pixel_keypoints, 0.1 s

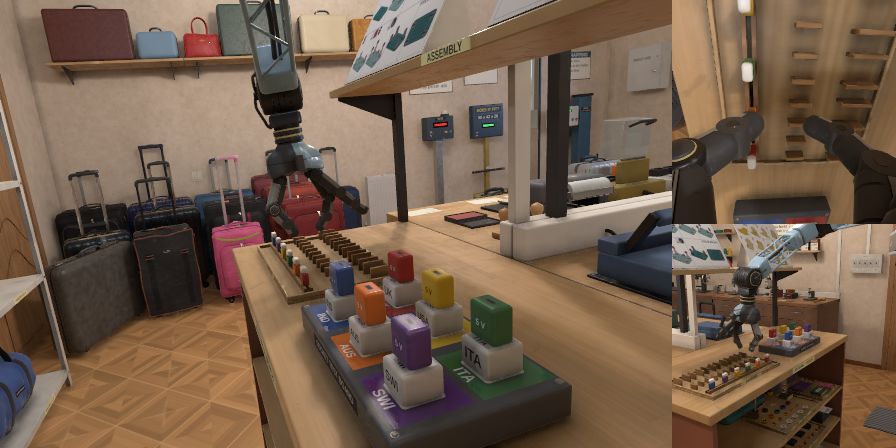R -64 1 903, 18 96 23, 93 -24 27, 36, tips 0 -31 176, 30 124 157, 0 29 178, -30 122 159. Camera 304, -9 -97 -21

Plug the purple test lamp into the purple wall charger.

R448419555445502553472492554t500500500i500500500m500500500r500503497
